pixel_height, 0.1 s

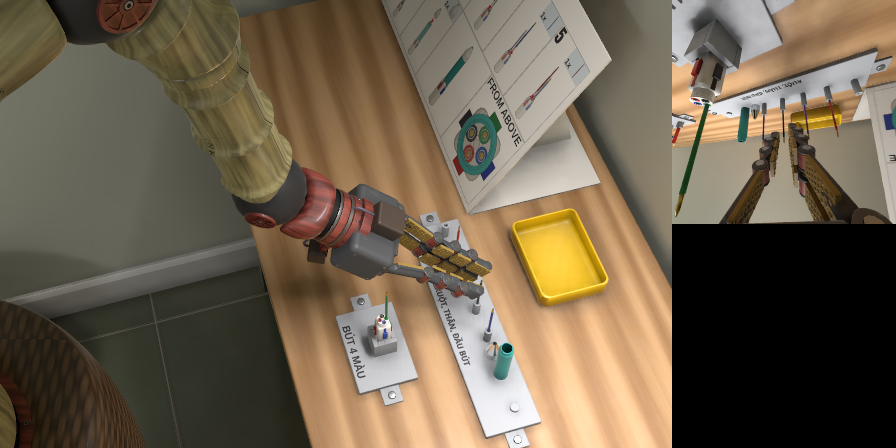R 124 1036 586, 81 58 -9, 11 0 99, 14. Base. Camera 1127, -3 84 54, 100 3 0

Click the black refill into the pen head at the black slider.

R467278089500500500486 B500500500
